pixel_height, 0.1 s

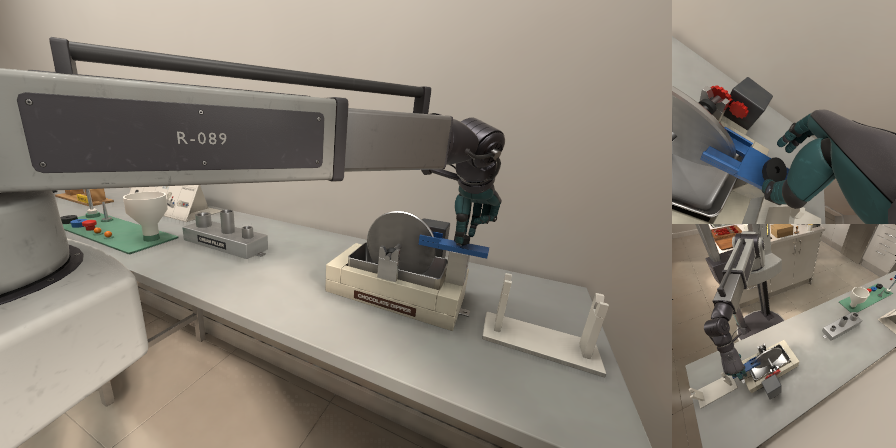R 290 232 659, 0 100 0, 57 0 82, 49, tips 17 13 123, 24 76 123, 7 76 123, -9 32 78, -18 32 70. Base. Camera 416, 1 31 95, 100 -3 0

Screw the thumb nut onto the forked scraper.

R460231184500498500485t502513498i500501500m500501500r500500499l500500501 B500500500
